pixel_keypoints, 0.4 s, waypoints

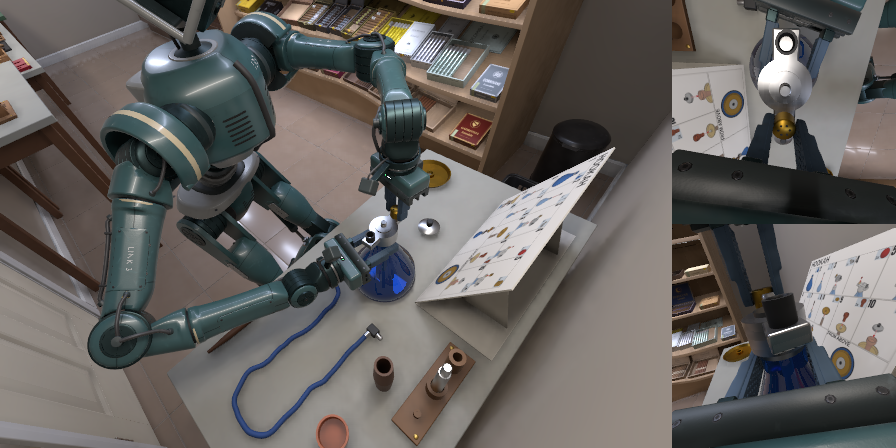R 105 34 685, 86 -45 24, 50 64 -59, 48. L 124 -29 651, 11 62 77, -55 -61 57, 24. Base. Camera 722, -11 -63 -77

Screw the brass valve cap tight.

R500562500540509496556535505 L562410501560472490558482512 B500500500
